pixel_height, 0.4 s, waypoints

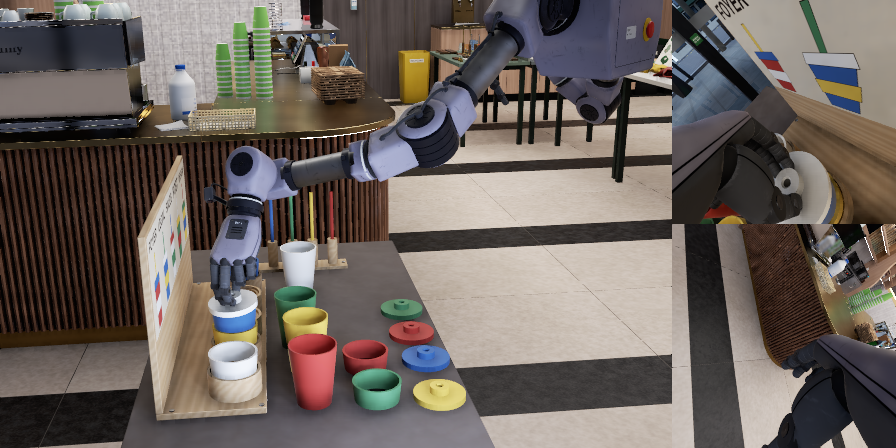R 410 335 2169, 28 95 14, -70 10 71, 96, tips 15 -12 123, 26 105 124, 5 106 125, -16 106 122, -40 102 103. L -198 526 1281, 1 100 9, 26 -9 96, 24, tips 14 -26 124, 22 -65 126, 5 -66 125, -12 -43 56, -28 -40 51. Base. Camera 670, -1 30 95, 100 2 0

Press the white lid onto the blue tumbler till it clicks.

R486100335 L231293139493500501485t502486497i499507498m500506498r500500500l500501501 B500500500
